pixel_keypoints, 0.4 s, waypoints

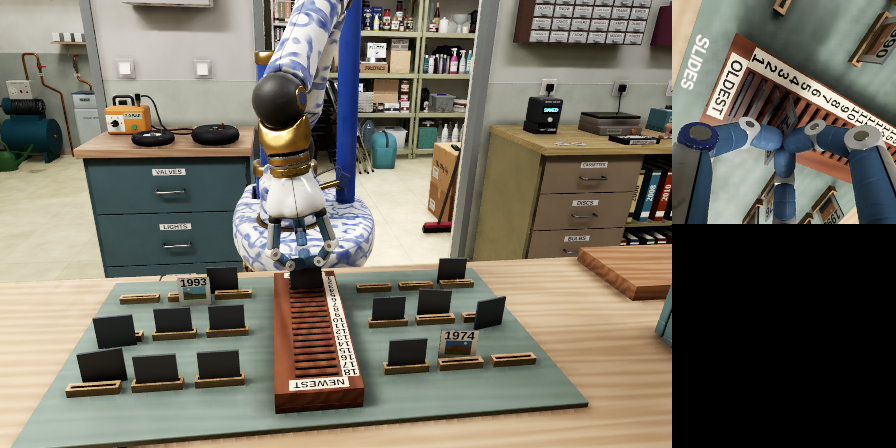R -47 66 712, 12 94 33, 12 32 -94, 2, tips 0 -10 132, 6 5 132, -7 5 131. Base. Camera 414, 2 -93 -37

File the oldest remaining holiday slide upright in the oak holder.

R462465510469571506469578512t500506496i492494493m507495494 B500500500
